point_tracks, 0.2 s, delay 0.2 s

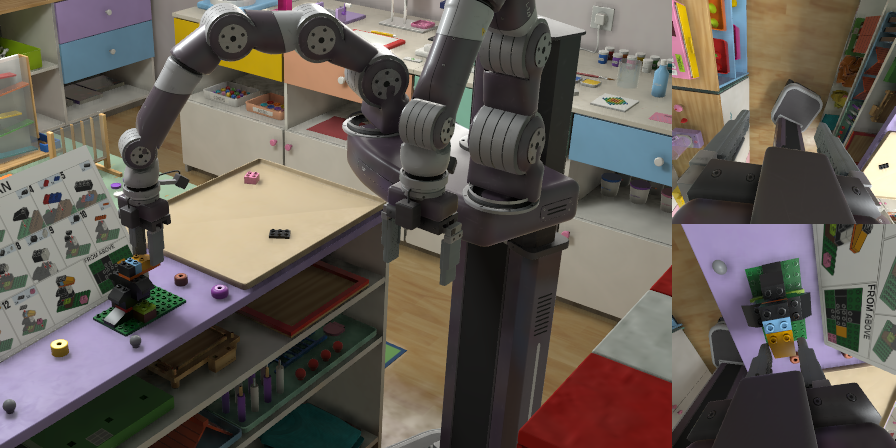R -368 59 1860, -1 89 46, -80 -29 53, 38. L 125 60 1432, -1 89 45, -76 -30 57, 94. Base. Camera 1777, 1 -89 -45
0: (141.8, 198.1, 1.804)
1: (157.4, 257.6, 1.844)
2: (136.9, 248.7, 1.875)
10: (422.0, 190.6, 1.378)
11: (387.9, 250.6, 1.465)
12: (449.3, 275.2, 1.400)
base: (0.000, 0.000, 0.000)

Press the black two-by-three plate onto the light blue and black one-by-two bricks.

0: (146.7, 181.1, 1.801)
1: (162.5, 240.9, 1.842)
2: (141.3, 232.5, 1.872)
10: (422.2, 190.7, 1.378)
11: (388.0, 250.7, 1.465)
12: (449.4, 275.3, 1.400)
